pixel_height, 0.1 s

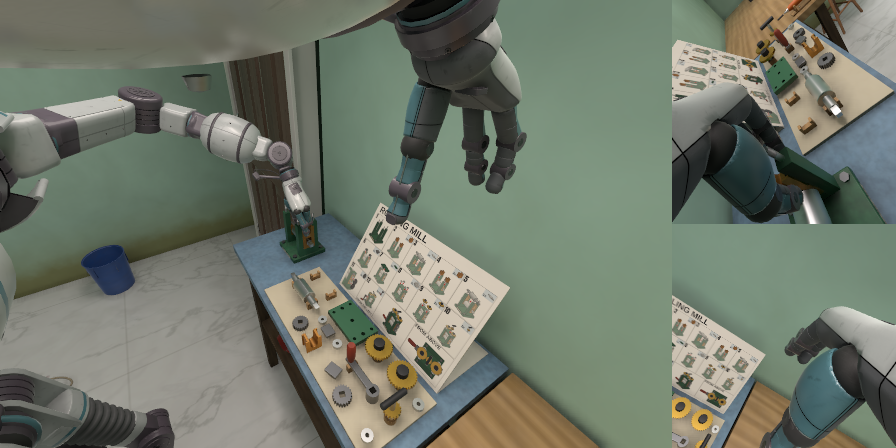R 122 157 303, 0 100 0, 83 0 55, 119, tips 21 -14 152, 30 130 154, 6 130 155. L -121 587 858, 12 99 4, -51 2 86, 24, tips 22 -27 153, 22 -87 155, 9 -56 80. Camera 721, -1 56 83, 100 1 0

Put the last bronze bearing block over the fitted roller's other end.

R445189564 L302227134500500500504t499502500i499496499m500500508
